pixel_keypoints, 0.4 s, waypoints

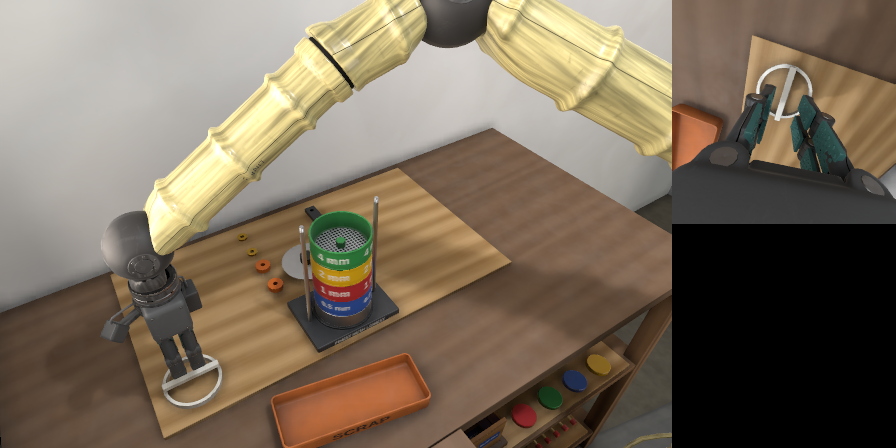R -239 201 781, 3 75 66, -50 -56 66, 33. Base. Camera 748, -3 -76 -65

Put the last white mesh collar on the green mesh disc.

R336650547359736543349699541 B500500500
